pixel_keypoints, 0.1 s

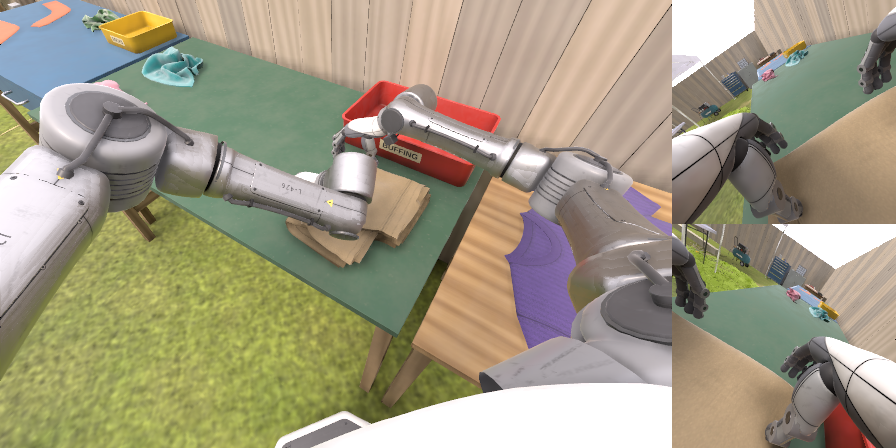R 44 -171 853, -13 62 77, -84 -49 25, 75, tips 11 5 134, 25 97 135, 6 96 135, -11 97 132. L -63 -38 749, -5 51 86, 84 49 -24, 75, tips 11 -5 134, 25 -96 135, 7 -97 135, -11 -97 132. Base. Head -20 52. Camera 630, 0 -62 -79

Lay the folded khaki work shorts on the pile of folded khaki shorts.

R522347500528415502500393499t500500500m500501500r500500500 L470426502489490501455459502t500500500i500499500m500500500r500501500 B500500500
